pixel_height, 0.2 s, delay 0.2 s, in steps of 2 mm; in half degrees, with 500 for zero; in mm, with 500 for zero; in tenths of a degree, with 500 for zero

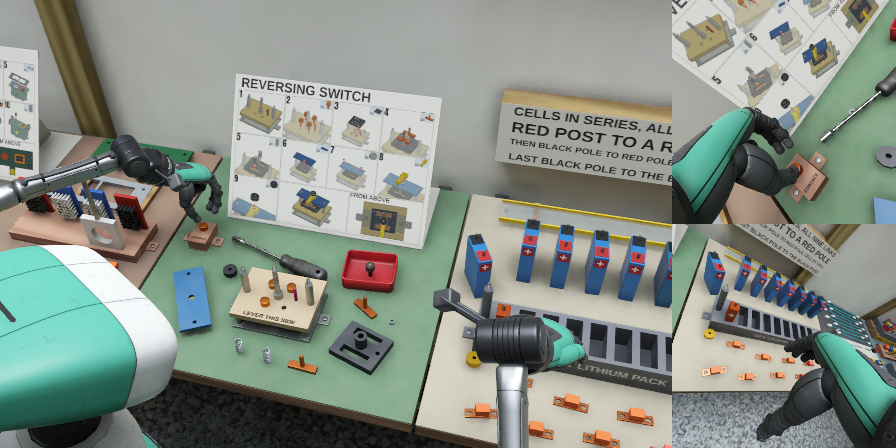R 218 857 585, 0 100 0, 68 0 73, 96, tips 15 -12 123, 21 106 124, 4 106 125, -13 107 122, -28 104 102. L -317 1003 1099, 5 100 -4, -68 0 -73, 23, tips 15 -28 125, 24 -66 125, 7 -66 125, -10 -41 66, -22 -39 59. Base. Camera 1926, -4 69 72, 100 5 0

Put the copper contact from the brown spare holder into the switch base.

R529375534 L201216453500498501501t500501500i501499500m500500500r500500500l500500499 B500500500
